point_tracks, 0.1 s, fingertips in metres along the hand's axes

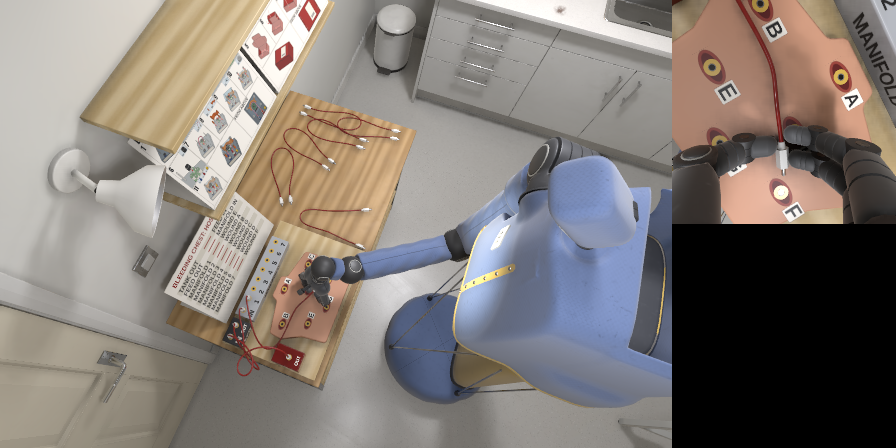R -82 245 1601, -16 40 90, -57 -78 25, 9, tips 0 -19 158, 15 9 160, -15 16 159. Base. Camera 2438, 0 -38 -93
0: (316.5, 280.2, 1.493)
1: (314.8, 292.8, 1.598)
2: (310.4, 286.3, 1.605)
3 thumb: (0.000, -0.019, 0.158)
4 index: (0.015, 0.009, 0.160)
5 middle: (-0.015, 0.016, 0.159)
base: (0.000, 0.000, 0.000)

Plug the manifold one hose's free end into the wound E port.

0: (316.6, 280.2, 1.495)
1: (314.2, 291.7, 1.600)
2: (311.2, 287.3, 1.605)
3 thumb: (0.000, -0.008, 0.153)
4 index: (0.015, 0.003, 0.156)
5 middle: (-0.015, 0.008, 0.156)
